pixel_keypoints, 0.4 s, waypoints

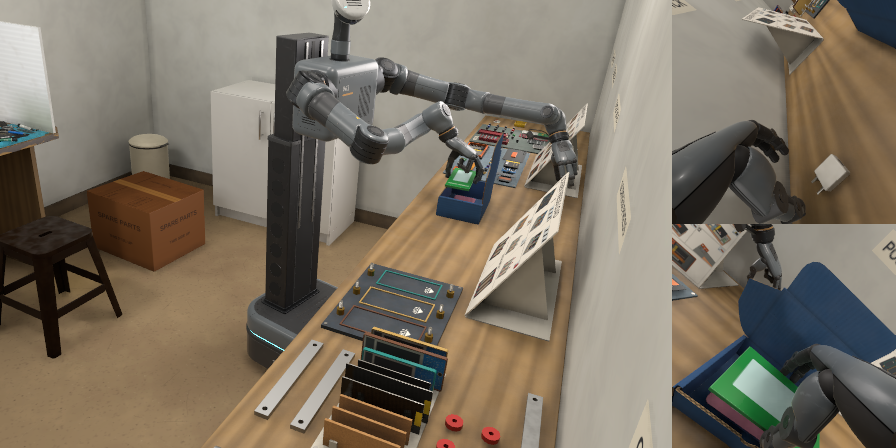R 419 -158 1898, -6 92 39, 92 19 -33, 75, tips 16 0 123, 28 92 124, 6 92 125, -13 42 58. L 786 -150 1989, 20 89 40, 0 -41 91, 61, tips 17 -8 124, 27 -86 125, 6 -86 125, -13 -40 67. Base. Camera 1574, 7 -90 -43

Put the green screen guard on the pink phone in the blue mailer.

R633392506615441505640447507t502508501i500494501m499497500r500500500 L722386500718428502729442498t500500500i500499500m500500500r500500500 B500500500
